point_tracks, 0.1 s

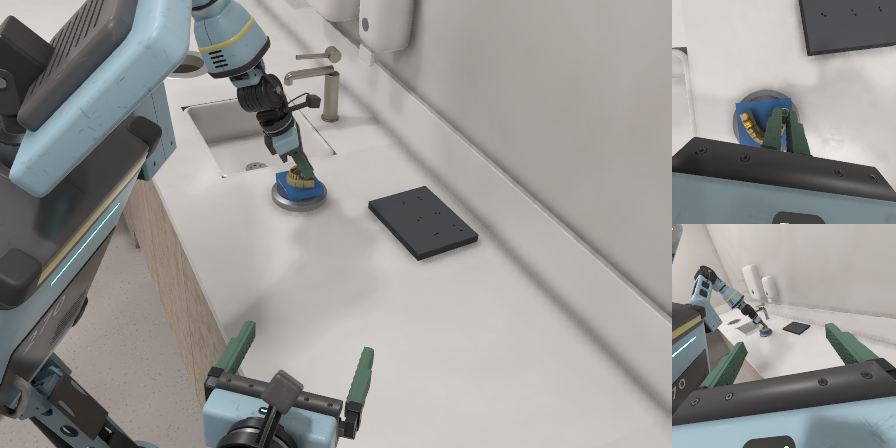R -30 122 690, 25 -52 82, 97 19 -18, 110. L -61 -116 1522, 42 68 59, 12 61 -78, 8. Base. Camera 917, 5 -79 -61
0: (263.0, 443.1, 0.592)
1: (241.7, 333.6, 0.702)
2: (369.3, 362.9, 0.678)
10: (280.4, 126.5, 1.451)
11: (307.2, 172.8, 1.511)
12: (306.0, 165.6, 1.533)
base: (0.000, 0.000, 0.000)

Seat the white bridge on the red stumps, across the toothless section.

0: (262.7, 442.8, 0.592)
1: (241.5, 333.4, 0.702)
2: (369.1, 362.6, 0.679)
10: (280.3, 128.2, 1.453)
11: (306.9, 173.3, 1.516)
12: (306.1, 168.2, 1.532)
